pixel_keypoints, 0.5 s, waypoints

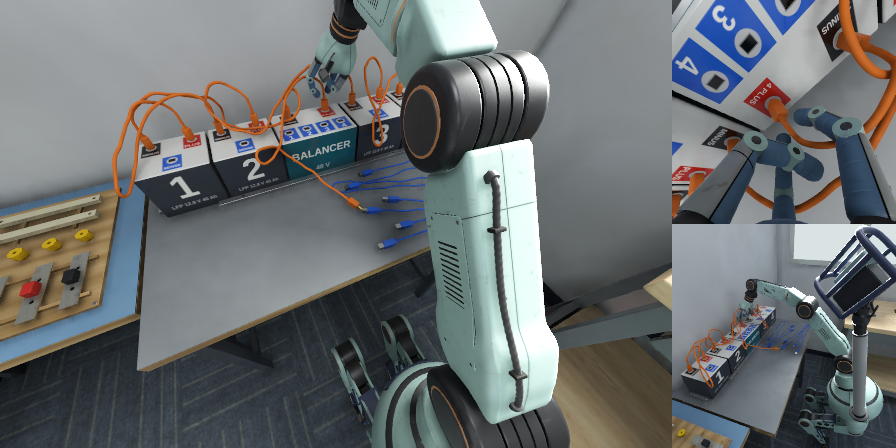R -28 -349 598, -29 28 92, -61 -79 5, 30, tips 0 28 102, 18 10 147, -18 10 146. Base. Camera 448, 0 -59 -81

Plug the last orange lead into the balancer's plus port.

R519206373508300397493272398t500500500i500500500m499501500 B500500500
